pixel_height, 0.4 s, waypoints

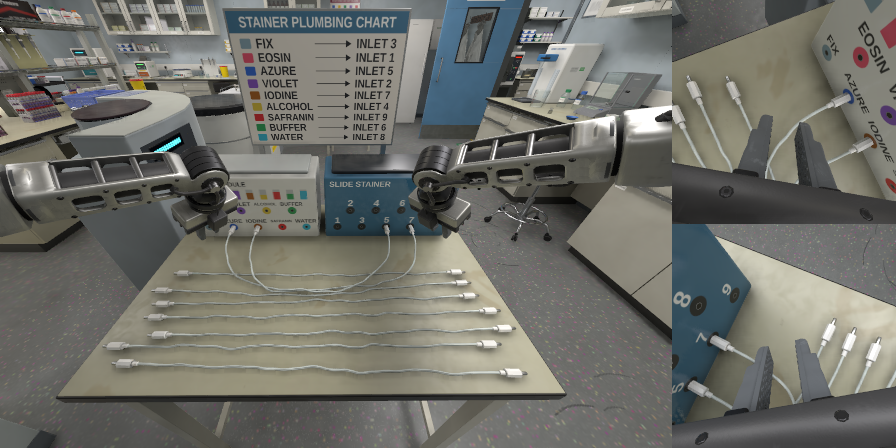R 248 341 430, 40 86 31, 61 1 -79, 23. L -301 342 424, -40 87 30, 60 0 80, 23. Base. Head 0 37. Camera 462, 0 60 80, 100 0 0

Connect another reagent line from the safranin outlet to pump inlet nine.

R451248085499550500500 L187248087500450501500 B500500500 E500500
